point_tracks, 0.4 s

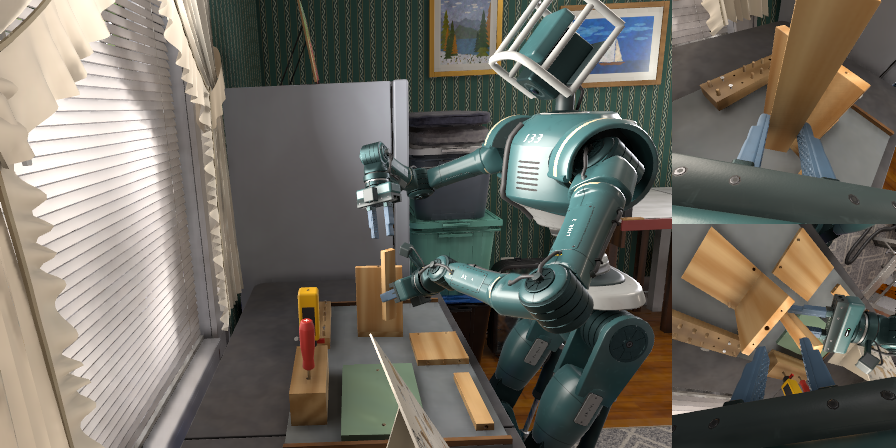R 119 22 1247, 9 98 -17, 75 -18 -64, 36. L 138 175 1201, -47 35 81, 82 -17 55, 33. Base. Camera 1351, -4 -97 -23
0: (376.6, 186.4, 1.267)
1: (372.7, 233.5, 1.265)
2: (390.4, 230.0, 1.229)
10: (420.9, 282.0, 1.104)
11: (398.8, 291.4, 1.215)
12: (382.8, 296.8, 1.186)
base: (0.000, 0.000, 0.000)

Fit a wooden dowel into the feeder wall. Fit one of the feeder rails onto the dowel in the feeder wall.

0: (379.7, 178.7, 1.234)
1: (373.7, 226.8, 1.225)
2: (396.1, 224.3, 1.219)
10: (420.9, 282.0, 1.104)
11: (394.0, 293.0, 1.206)
12: (387.9, 295.0, 1.195)
